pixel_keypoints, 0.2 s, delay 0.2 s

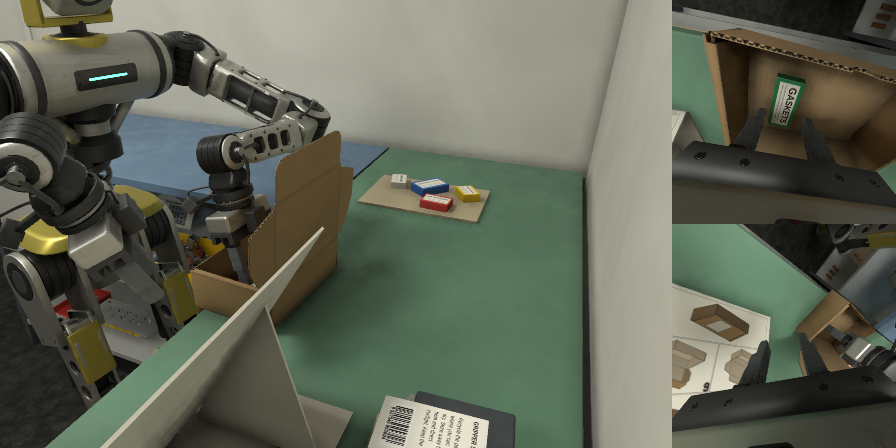R -233 69 626, 32 66 68, -39 -56 73, 40. L -139 80 870, 21 92 32, 46 -39 80, 50. Base. Camera 511, 0 -90 -44

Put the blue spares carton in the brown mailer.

R251484501 L424414563450495562432518564 B500500500
